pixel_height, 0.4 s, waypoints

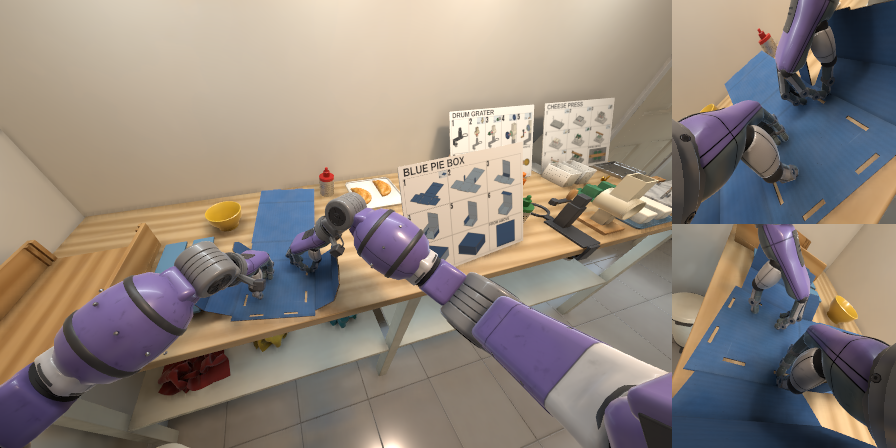R -71 487 378, 6 100 -1, -97 6 23, 11, tips 13 41 124, 20 49 121, 4 85 125, -13 83 122. L -183 490 330, 0 100 0, -12 0 -99, 41, tips 15 -18 124, 21 -74 125, 4 -75 125, -12 -76 121. Base. Camera 507, 0 66 76, 100 0 0

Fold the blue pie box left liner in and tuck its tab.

R309263038500501500529t501477501i501525505m500489500r500492500 L264289000495500501502t500499500i500498501m500497502r500500500 B500500500
